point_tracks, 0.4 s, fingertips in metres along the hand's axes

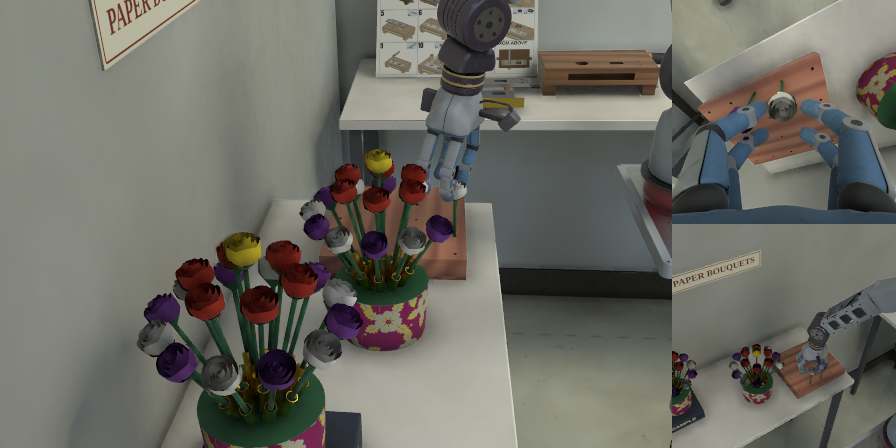R 163 -64 1142, -8 85 53, -49 43 -76, 37, tips 18 -26 147, 18 27 147, -18 27 146, -18 -27 146. Camera 575, -5 -88 -47
0: (456.4, 106.4, 1.078)
1: (450.2, 173.2, 1.163)
2: (435.8, 187.8, 1.120)
3 thumb: (0.018, -0.026, 0.147)
4 index: (0.018, 0.027, 0.147)
5 middle: (-0.018, 0.027, 0.146)
6 ring: (-0.018, -0.027, 0.146)

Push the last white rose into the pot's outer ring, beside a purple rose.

0: (456.9, 106.8, 1.080)
1: (447.6, 176.7, 1.155)
2: (439.7, 184.8, 1.131)
3 thumb: (0.018, -0.016, 0.145)
4 index: (0.018, 0.015, 0.144)
5 middle: (-0.018, 0.016, 0.144)
6 ring: (-0.018, -0.016, 0.144)
